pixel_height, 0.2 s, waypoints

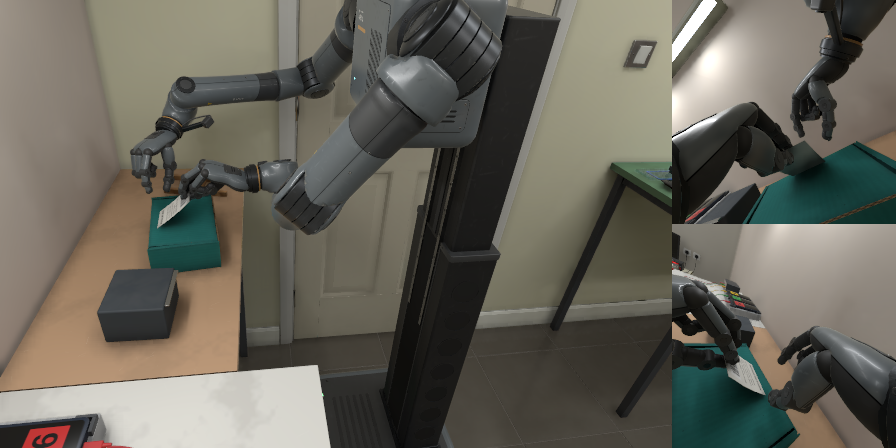R -388 493 908, 5 91 -42, -48 -35 -81, 25, tips 17 17 124, 26 75 125, 6 44 75, -13 40 67. L -306 492 879, -76 63 -15, 58 77 25, 0, tips 17 -39 123, 24 -51 125, 6 -53 124, -14 -43 56. Base. Camera 626, 3 53 85, 100 -6 0

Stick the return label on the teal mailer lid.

R154190128500500500501t500500500i500500500m500500500r500500500 L193199116500500500500t501490496i499509496m500503499r500500500 B500500500
